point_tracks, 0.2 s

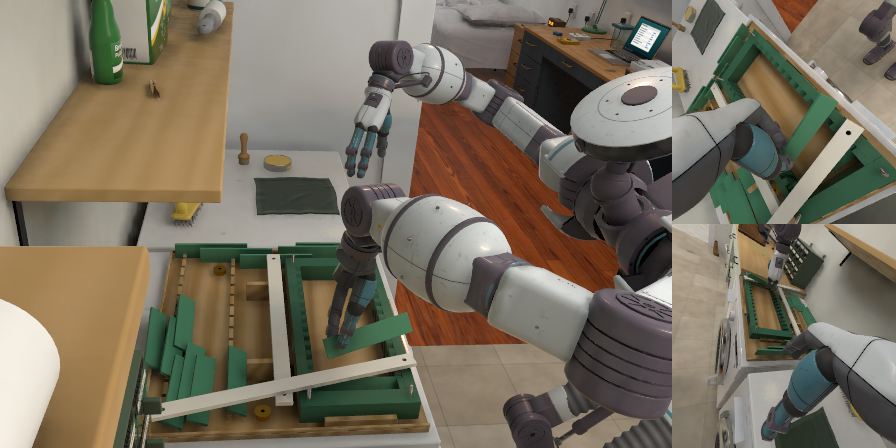R 81 -154 1608, -7 87 48, -47 40 -79, 119, tips 21 -14 152, 34 130 154, 9 130 155. L 11 197 1168, -25 97 -3, 13 0 -99, 0, tips 23 -47 153, 30 -68 154, 6 -67 154. Base. Camera 825, 7 -87 -48
0: (373.4, 111.6, 1.551)
1: (380.4, 150.2, 1.663)
2: (355.6, 168.7, 1.553)
3: (0.021, -0.014, 0.152)
4: (0.034, 0.130, 0.154)
5: (0.009, 0.130, 0.155)
10: (358.1, 268.8, 1.172)
11: (342.1, 336.3, 1.158)
12: (340.5, 334.3, 1.178)
13: (0.023, -0.047, 0.153)
14: (0.030, -0.068, 0.154)
15: (0.006, -0.067, 0.154)
base: (0.000, 0.000, 0.000)

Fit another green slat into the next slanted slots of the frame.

0: (373.7, 111.7, 1.550)
1: (380.6, 150.3, 1.663)
2: (355.9, 168.7, 1.553)
10: (357.8, 270.4, 1.174)
11: (342.2, 337.9, 1.160)
12: (340.5, 336.0, 1.180)
13: (0.019, -0.069, 0.144)
14: (0.029, -0.052, 0.148)
15: (0.007, -0.060, 0.151)
